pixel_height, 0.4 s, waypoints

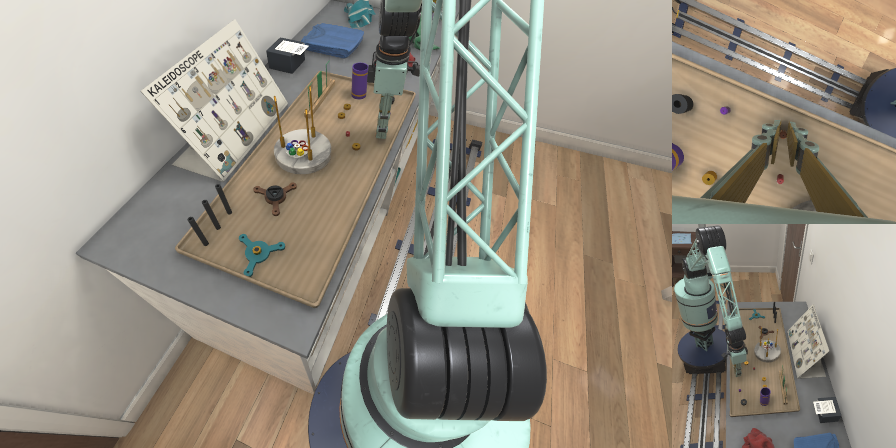R 150 682 856, 0 100 0, -13 0 -99, 14. Base. Camera 718, 0 82 57, 100 0 0

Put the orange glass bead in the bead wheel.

R381116089500496500496 B500500500
